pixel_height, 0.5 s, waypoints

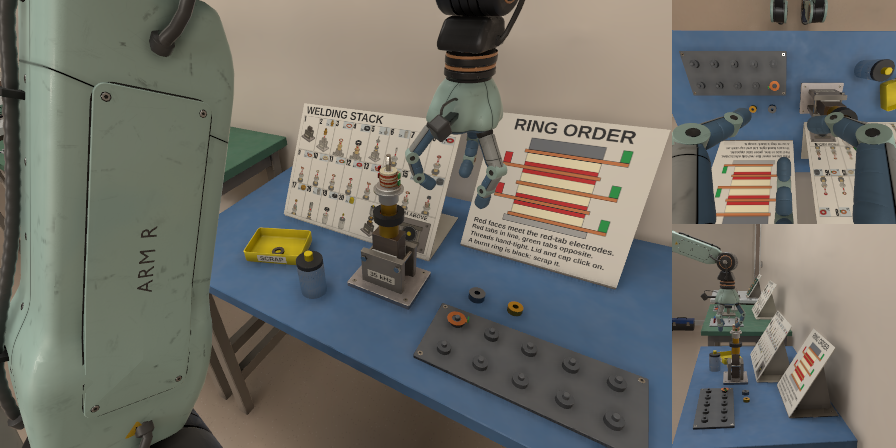R 152 277 483, 0 100 0, -45 0 89, 67, tips 0 -50 147, 32 18 139, -33 19 140. Base. Camera 559, -5 57 82, 100 8 0

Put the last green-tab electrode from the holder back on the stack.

R464252169499500499483t500513494i496497495m505497494 B500500500
